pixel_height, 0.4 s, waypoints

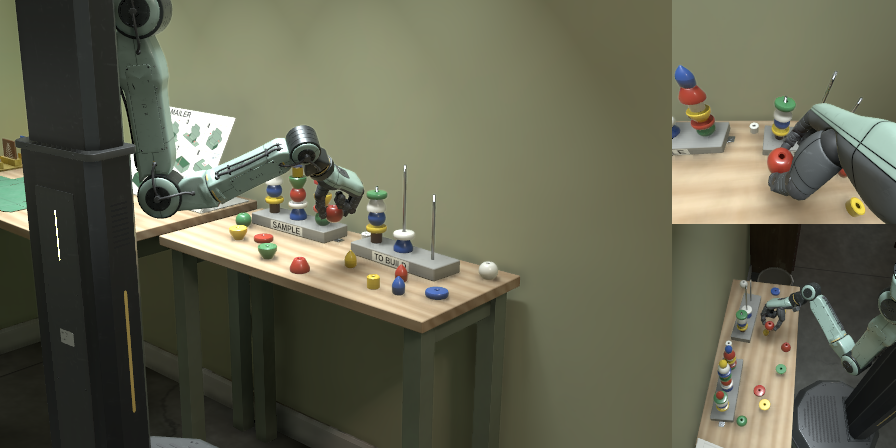R -3 599 2129, -16 90 41, 93 0 37, 23, tips 19 25 148, 20 82 150, 8 52 78, -13 50 69. Camera 738, 0 28 96, 100 0 0

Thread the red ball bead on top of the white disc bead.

R358192192500532500485t502519496i503483496m500502499r500502499
